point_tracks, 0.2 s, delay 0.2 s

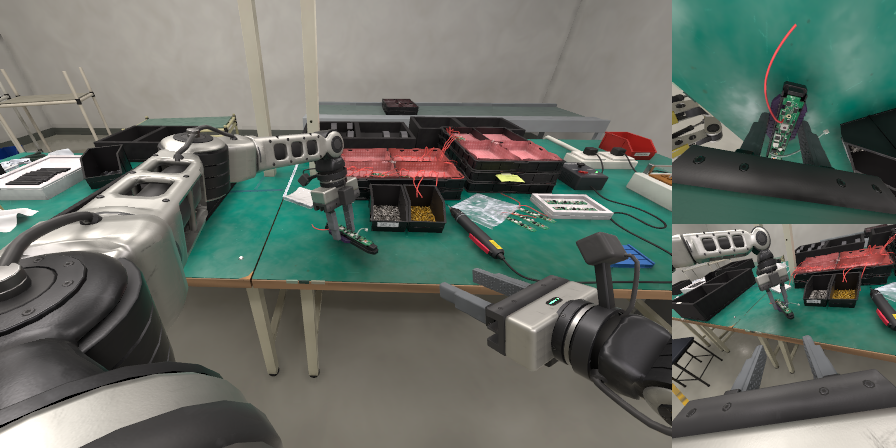R 178 83 379, -42 -16 89, 89 -25 37, 52. L 18 16 686, 19 90 39, 69 -40 60, 41. Camera 1192, 0 -83 -56
0: (567.7, 328.0, 0.272)
1: (445.4, 292.9, 0.366)
2: (483.3, 275.5, 0.393)
10: (333.0, 183.0, 0.640)
11: (350.5, 224.5, 0.704)
12: (333.8, 234.8, 0.668)

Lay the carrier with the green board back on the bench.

10: (335.6, 196.7, 0.649)
11: (351.4, 237.2, 0.711)
12: (337.8, 246.3, 0.681)
